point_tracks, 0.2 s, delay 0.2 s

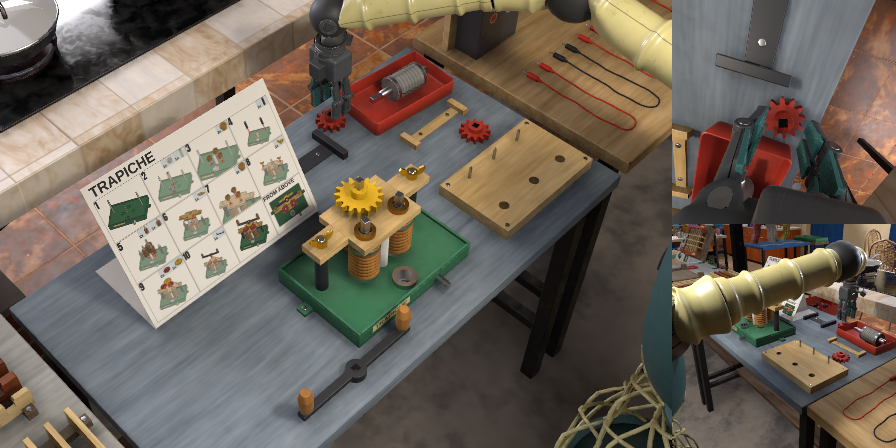R -12 -269 2053, 0 66 75, -70 -54 47, 52. Base. Camera 1407, 0 -66 -75
0: (329.5, 57.9, 1.963)
1: (341.0, 108.9, 2.036)
2: (318.4, 93.5, 2.070)
base: (0.000, 0.000, 0.000)

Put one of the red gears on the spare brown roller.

0: (328.9, 64.7, 1.974)
1: (340.4, 115.0, 2.048)
2: (317.7, 99.5, 2.082)
